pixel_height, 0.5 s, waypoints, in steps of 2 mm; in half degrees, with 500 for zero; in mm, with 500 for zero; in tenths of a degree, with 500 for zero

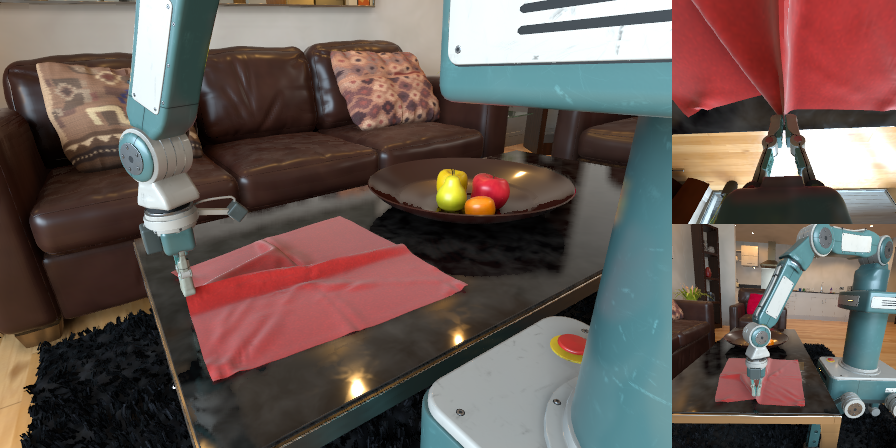R -236 300 510, 1 100 0, 52 0 -85, 2. Base. Camera 790, -2 38 92, 100 5 0

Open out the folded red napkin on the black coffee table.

R184301234500500500499 B500500500
